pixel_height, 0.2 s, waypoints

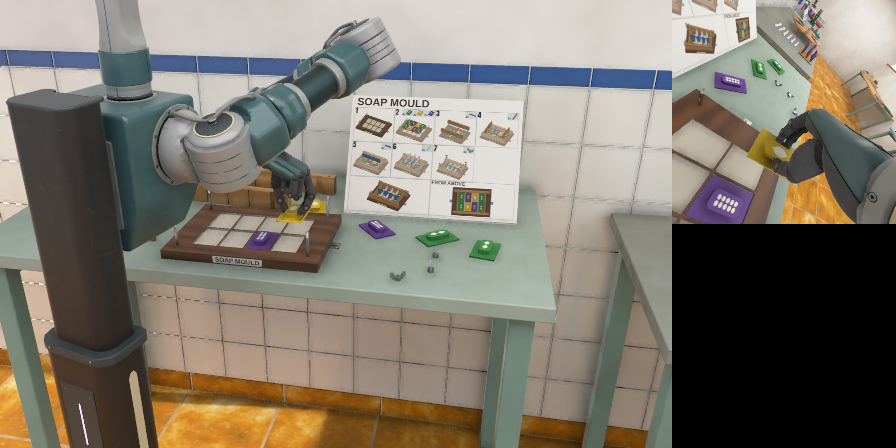R -93 550 1296, 4 100 -4, 98 -5 -19, 21, tips 15 27 125, 24 64 125, 6 63 126, -11 43 56, -22 42 51. Base. Camera 669, 0 42 91, 100 1 0

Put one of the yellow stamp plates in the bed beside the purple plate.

R265202118505496506485t501517495i499493498m500491497r500500500l501500500 B500500500
